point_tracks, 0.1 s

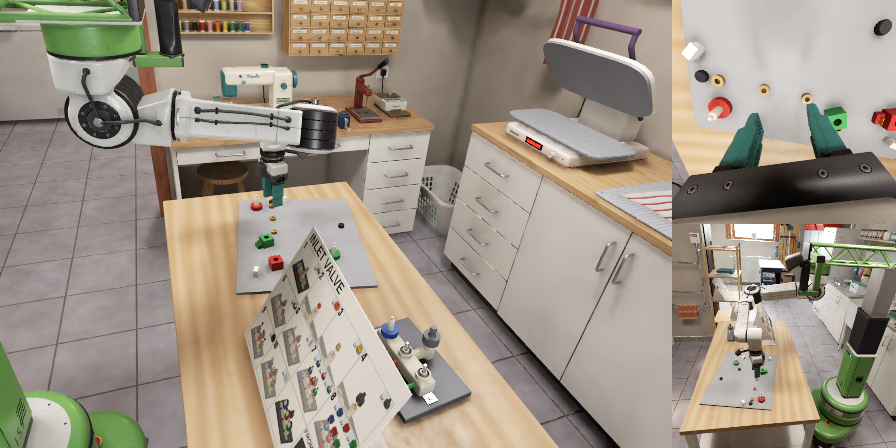R -185 -78 1346, -7 85 53, 53 48 -70, 54. Base. Camera 769, 7 -84 -53
0: (271.6, 158.6, 1.282)
1: (266.4, 191.0, 1.372)
2: (277.3, 202.1, 1.320)
base: (0.000, 0.000, 0.000)

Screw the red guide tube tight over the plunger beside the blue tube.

0: (262.9, 152.8, 1.322)
1: (256.4, 185.2, 1.407)
2: (270.9, 194.5, 1.363)
